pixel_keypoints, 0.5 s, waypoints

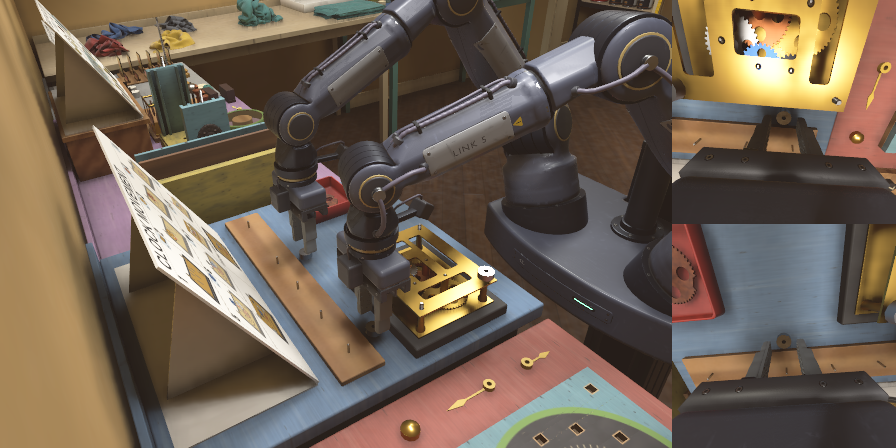R -56 27 897, 6 83 55, 50 45 -74, 36. L 53 129 734, 6 83 55, 49 46 -74, 36. Base. Camera 553, -5 -83 -55

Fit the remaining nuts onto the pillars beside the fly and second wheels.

R463451515462527514476550515 L535552520547667518526633517 B500500500
